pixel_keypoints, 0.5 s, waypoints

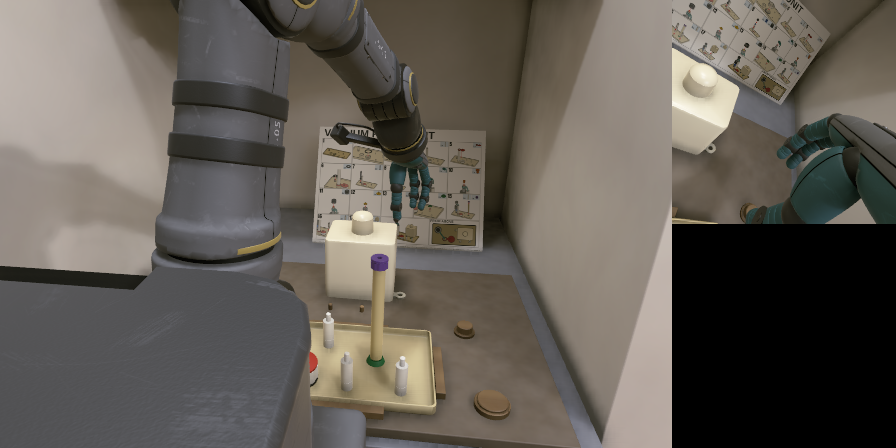R 112 -25 767, -1 92 38, 56 -31 76, 51, tips 13 8 104, 18 71 105, 3 71 105. Base. Camera 541, 0 -92 -40

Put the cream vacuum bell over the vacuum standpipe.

R535362683515460701550454650t500500500i500500500m500499500 B500500500
